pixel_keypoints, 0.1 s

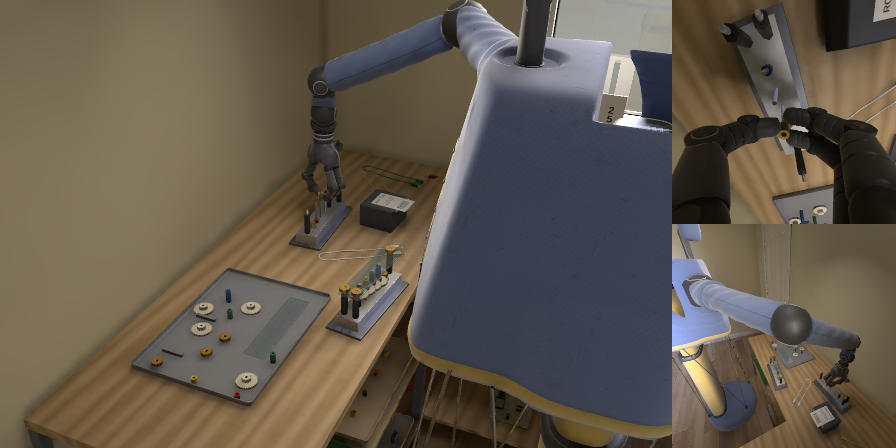R -42 -84 2174, -3 90 44, 73 32 -61, 3, tips 0 -15 158, 15 8 159, -15 13 160. Base. Camera 1127, 1 -87 -50

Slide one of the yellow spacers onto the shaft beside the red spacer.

R486410504483464502487466505t500503499i500500500m500495498 B500500500
